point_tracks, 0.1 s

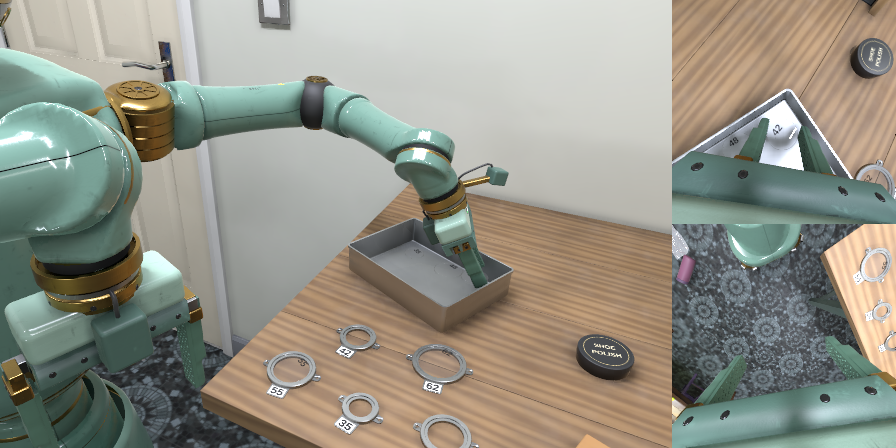R -171 150 433, 0 88 48, 74 -32 60, 110. L 224 73 835, 46 81 37, -15 48 -87, 41. Camera 510, 0 -88 -48
0: (95.6, 286.0, 0.375)
1: (42.7, 451.3, 0.394)
2: (197.2, 367.0, 0.472)
10: (447.2, 207.3, 0.791)
11: (478.0, 280.2, 0.808)
12: (474.7, 258.8, 0.861)

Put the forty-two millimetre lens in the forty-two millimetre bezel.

0: (95.0, 286.2, 0.375)
1: (42.2, 451.6, 0.394)
2: (196.9, 367.2, 0.471)
10: (430.6, 194.0, 0.760)
11: (463.0, 269.5, 0.778)
12: (460.6, 249.0, 0.829)
